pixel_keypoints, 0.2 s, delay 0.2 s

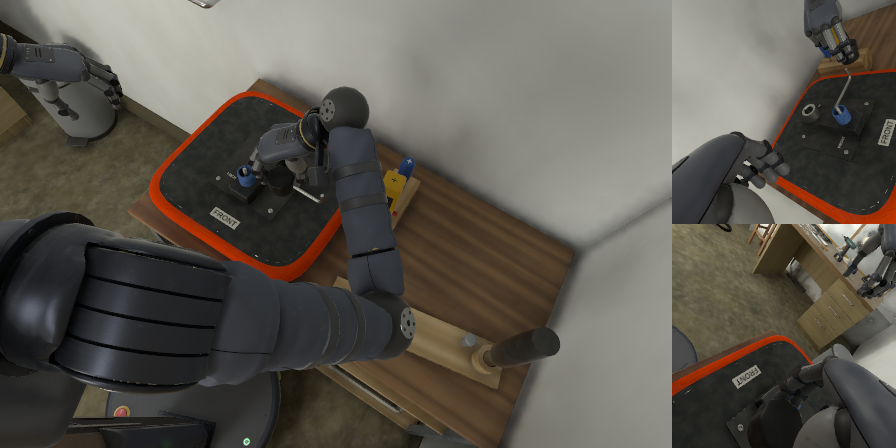R -104 -87 773, -6 43 90, -98 -18 2, 46, tips 15 16 124, 24 77 126, 6 78 126, -10 42 56, -22 41 51. L -438 -211 737, 3 39 92, -93 35 -11, 61, tips 15 -9 125, 21 -85 126, 4 -85 125, -12 -86 122, -27 -88 109. Base. Camera 902, 6 -43 -90

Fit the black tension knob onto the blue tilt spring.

R397308488421376493395376487t501516498i499493499m500490498r500500500l500500500 L213249501236336500280314500t500500500i500499500m500500500r500500500l500500500 B500500500
